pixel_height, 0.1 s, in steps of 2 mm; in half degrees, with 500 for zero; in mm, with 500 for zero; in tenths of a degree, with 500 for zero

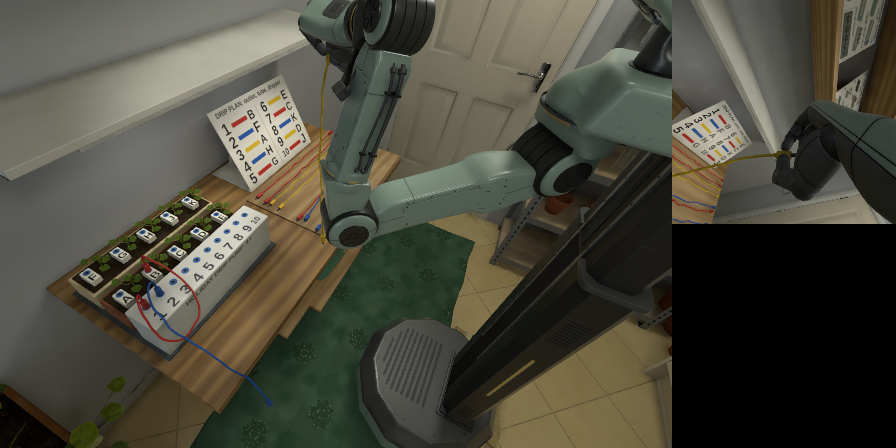R 8 227 674, 13 68 72, -77 -39 50, 1, tips 22 41 129, 25 68 131, 8 54 78, -13 50 69. Base. Camera 1613, 6 72 69, 100 -9 0

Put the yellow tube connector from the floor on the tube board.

R330054693500500500499t500504498i501496498m500500500r500500500 B500500500
